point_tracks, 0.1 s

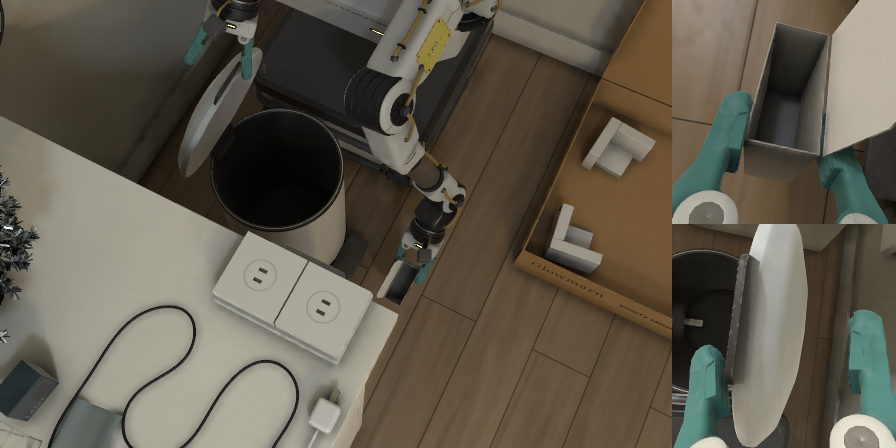R -178 -245 1101, -33 72 61, -94 -22 -25, 72. L 148 94 1462, -29 80 52, -87 -45 19, 36. Camera 1546, -2 -35 -93
0: (237.4, -10.0, 1.028)
1: (247.5, 70.4, 1.113)
2: (188.1, 53.8, 1.090)
10: (429.4, 222.0, 1.399)
11: (395.6, 263.2, 1.468)
12: (420.6, 276.0, 1.457)

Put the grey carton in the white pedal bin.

0: (237.4, -10.2, 1.028)
1: (247.6, 70.3, 1.113)
2: (188.1, 53.7, 1.090)
10: (428.3, 210.7, 1.348)
11: (392.1, 254.0, 1.417)
12: (423.5, 268.4, 1.405)
